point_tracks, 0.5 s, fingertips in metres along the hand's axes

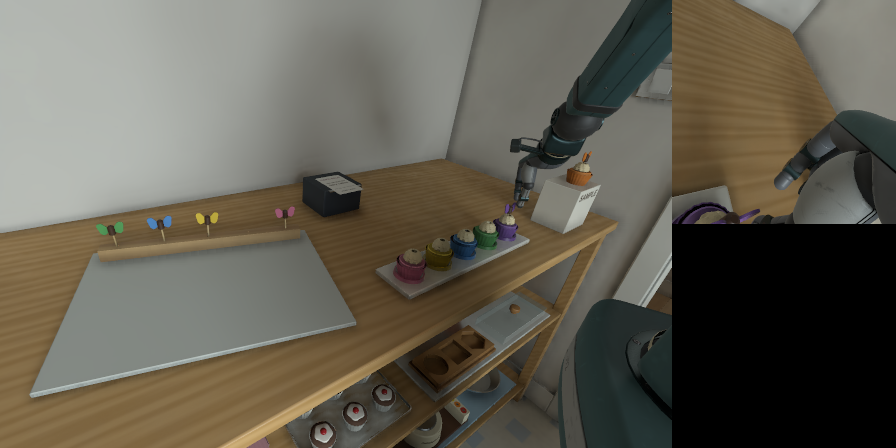R 441 -61 810, -7 88 47, 28 -43 86, 16, tips 16 25 124, 15 69 125, 7 44 74. Base. Camera 1213, 7 -88 -47
0: (535.7, 148.6, 0.754)
1: (519.6, 200.4, 0.795)
2: (516.8, 194.9, 0.826)
3 thumb: (0.016, 0.025, 0.124)
4 index: (0.015, 0.069, 0.125)
5 middle: (0.007, 0.044, 0.074)
base: (0.000, 0.000, 0.000)

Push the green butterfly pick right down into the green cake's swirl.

0: (504.2, 137.0, 0.718)
1: (490.2, 192.1, 0.758)
2: (486.2, 186.5, 0.790)
4 index: (0.015, 0.068, 0.125)
